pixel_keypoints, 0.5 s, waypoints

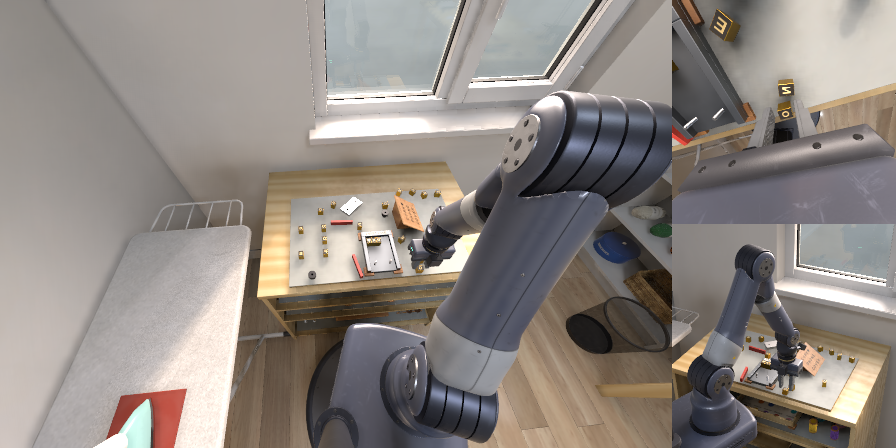R 265 126 740, 0 58 81, 100 -5 4, 30. Base. Head 15 55. Camera 724, 0 -57 -82

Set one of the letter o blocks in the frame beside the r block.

R596533504578561505588560504 B500500500
